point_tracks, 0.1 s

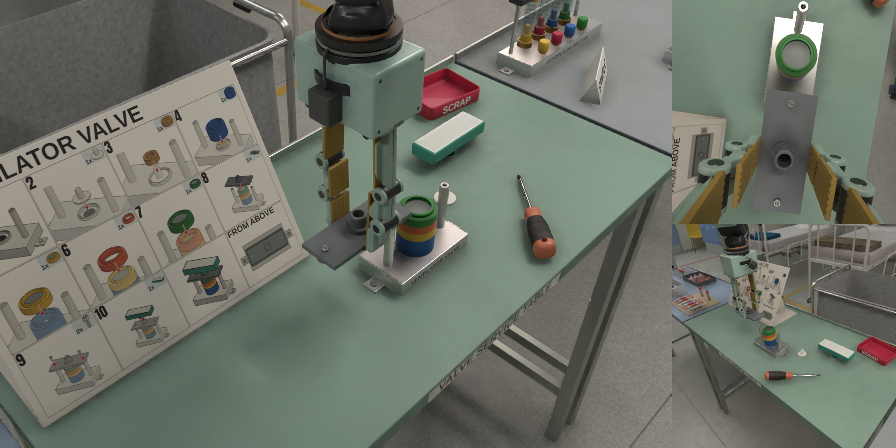R 27 -8 902, 1 75 66, 70 46 -54, 57. Camera 736, 0 -75 -66
0: (357.2, 137.6, 0.822)
1: (335.1, 203.3, 0.922)
2: (379.2, 231.3, 0.881)

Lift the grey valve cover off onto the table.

0: (329.0, 172.2, 0.814)
1: (310.8, 236.6, 0.911)
2: (348.9, 263.1, 0.875)
